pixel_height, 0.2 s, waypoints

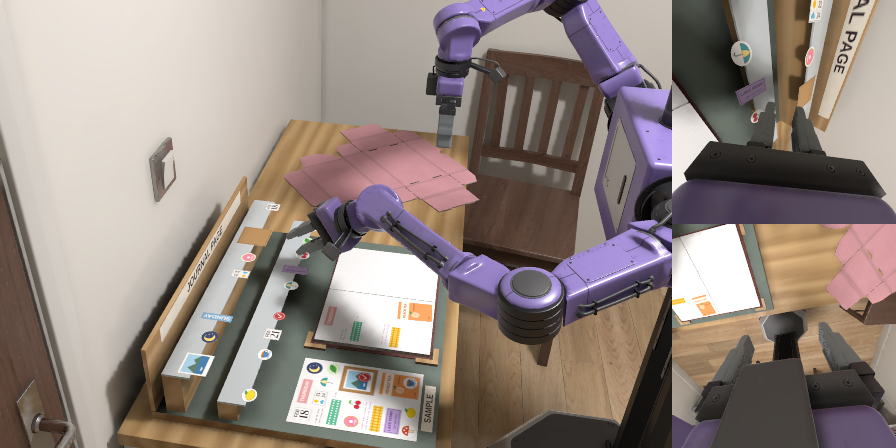R 233 634 1315, 0 100 0, 18 0 98, 94. L -57 798 1153, -71 60 37, -53 -80 28, 26. Base. Camera 919, 1 55 84, 100 -2 0

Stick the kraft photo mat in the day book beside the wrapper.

R444129285 L287236113508473521500
